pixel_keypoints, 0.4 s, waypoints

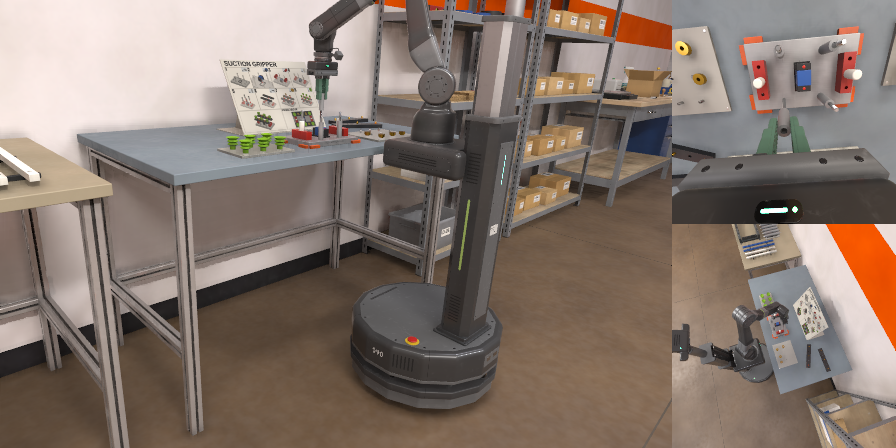R -52 -466 1778, -5 94 33, -72 20 -67, 17. Base. Camera 1153, 5 -94 -33

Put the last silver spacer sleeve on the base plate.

R486270506486320502482321509 B500500500
